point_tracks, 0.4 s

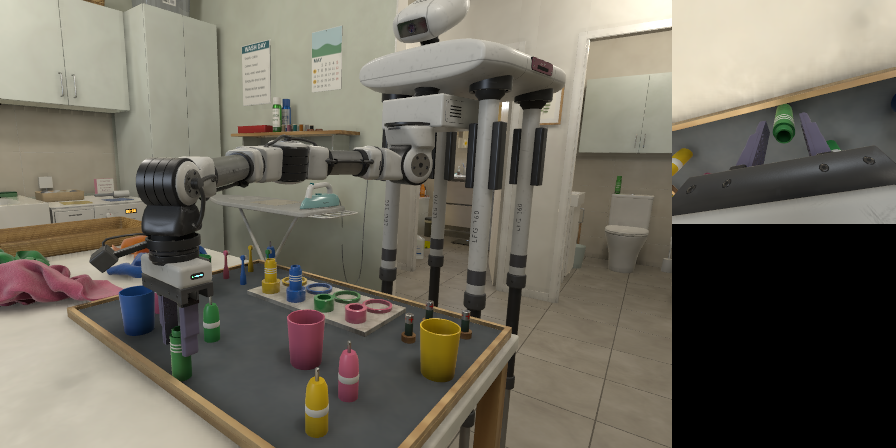R -222 165 556, -1 99 17, -76 -12 64, 43. Base. Camera 333, 2 -98 -17
0: (173.9, 257.2, 0.536)
1: (190.7, 346.0, 0.536)
2: (168.2, 332.4, 0.577)
base: (0.000, 0.000, 0.000)

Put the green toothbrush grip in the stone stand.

0: (174.4, 263.5, 0.538)
1: (187.1, 349.6, 0.544)
2: (172.1, 340.3, 0.571)
